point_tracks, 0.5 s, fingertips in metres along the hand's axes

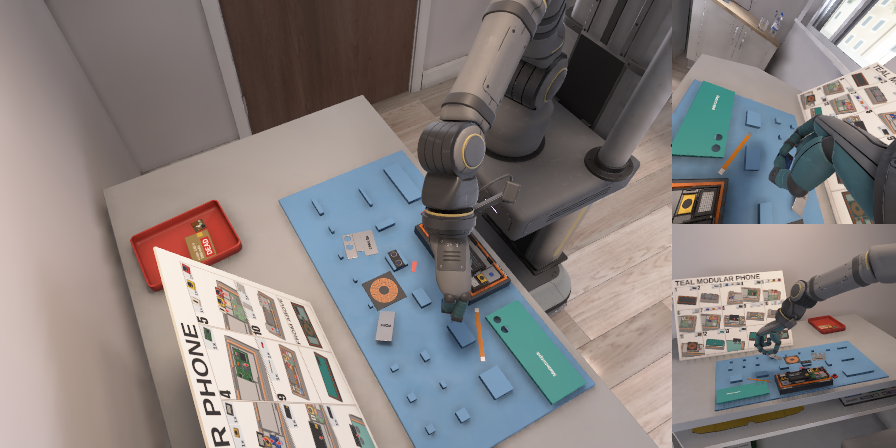R 162 109 649, 15 61 78, -15 79 -59, 0, tips 15 30 91, 15 46 92, 6 38 53. Base. Camera 1490, -4 -58 -81
0: (458.2, 253.6, 0.556)
1: (453.4, 296.5, 0.655)
2: (453.3, 309.5, 0.643)
3 thumb: (0.015, 0.030, 0.091)
4 index: (0.015, 0.046, 0.092)
5 middle: (0.006, 0.038, 0.053)
base: (0.000, 0.000, 0.000)

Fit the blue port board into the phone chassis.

0: (476.4, 244.1, 0.561)
1: (469.2, 292.1, 0.657)
2: (463.2, 303.0, 0.647)
3 thumb: (0.016, 0.038, 0.087)
4 index: (0.017, 0.039, 0.088)
